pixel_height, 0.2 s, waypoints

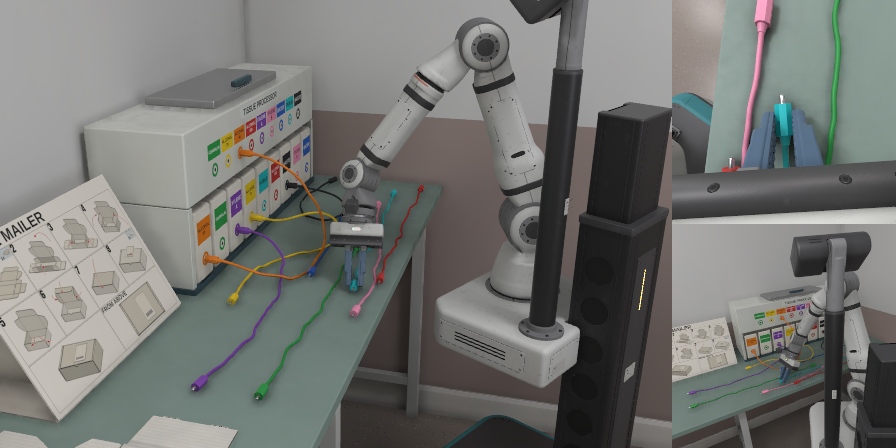R 39 692 1497, -5 86 -50, -99 0 10, 14. Base. Camera 713, 0 35 94, 100 0 0

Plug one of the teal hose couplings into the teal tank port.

R353264052499510500486
